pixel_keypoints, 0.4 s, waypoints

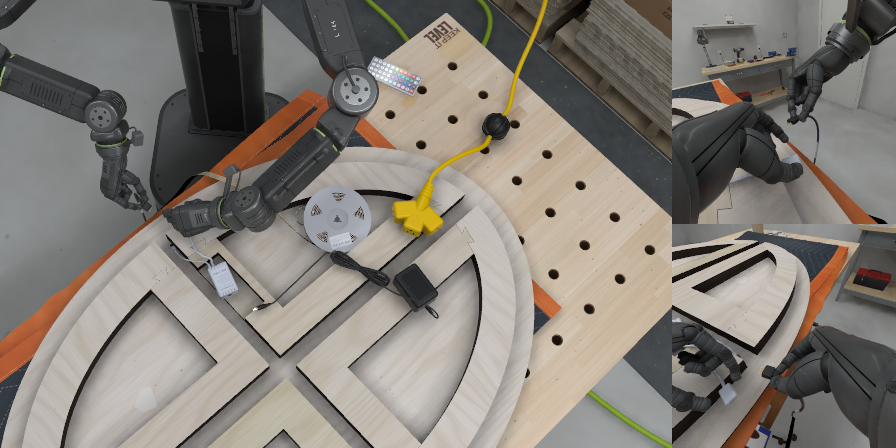R -396 -45 1686, 53 51 68, -58 80 -14, 0, tips 13 30 104, 13 48 105, 5 38 53, -9 36 48, -19 35 43. L -322 -32 1692, -45 -14 88, 86 -33 39, 19, tips 13 -17 105, 13 -60 105, 5 -36 63, -8 -34 55, -18 -33 50. Camera 1643, 6 -38 -92

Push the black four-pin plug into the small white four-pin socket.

R263417500307462500303470500t501508497i501492497m500500500r500500499l501499500 L360491505350473503335482505t500494499i500504499m500499500r500500500l500500499
